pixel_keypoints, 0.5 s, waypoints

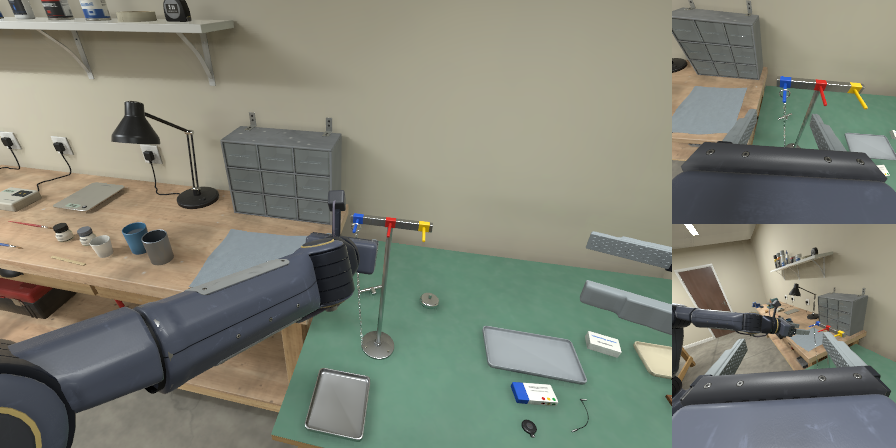R 273 43 355, -81 -26 52, 58 -36 73, 110. L 27 35 644, 19 -12 98, 98 13 -17, 77. Camera 802, 0 -83 -56

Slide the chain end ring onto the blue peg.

R894629500759609500762524500 L495560405537542422482531424
